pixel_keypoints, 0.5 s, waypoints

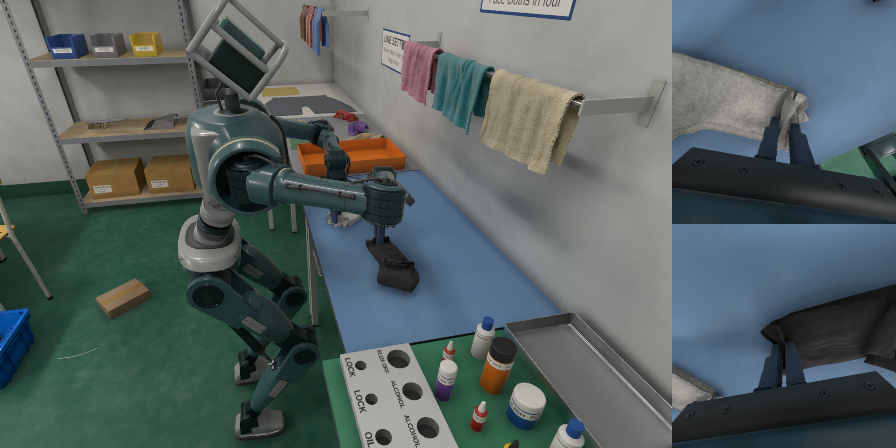R 131 49 1184, 0 86 52, 31 49 -81, 7. L 2 -19 1298, 1 85 52, -55 44 -71, 15. Base. Camera 1472, 0 -86 -52

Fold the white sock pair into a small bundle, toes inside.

R544473502540521501543528502 L499443502498493504501489498 B500500500
